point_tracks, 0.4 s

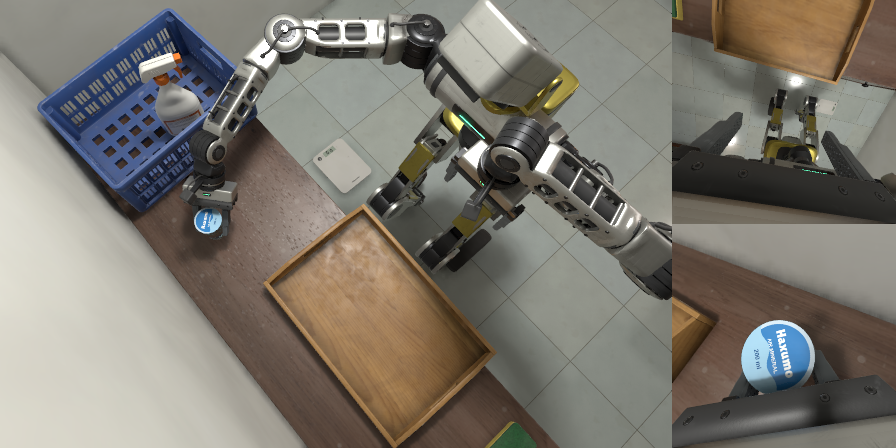R -291 9 1142, -10 81 57, -99 -15 4, 53. L 246 -44 857, -1 30 95, -66 -72 22, 110. Camera 1160, 1 -30 -95
0: (209.2, 182.8, 1.074)
1: (226.8, 229.0, 1.141)
2: (196.4, 224.3, 1.144)
10: (496.3, 170.7, 0.742)
11: (448.0, 172.3, 0.871)
12: (500.9, 224.5, 0.842)

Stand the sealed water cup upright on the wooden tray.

0: (206.2, 178.1, 1.048)
1: (223.6, 225.5, 1.116)
2: (193.9, 221.0, 1.118)
10: (496.4, 170.7, 0.742)
11: (448.1, 172.3, 0.871)
12: (501.0, 224.5, 0.842)
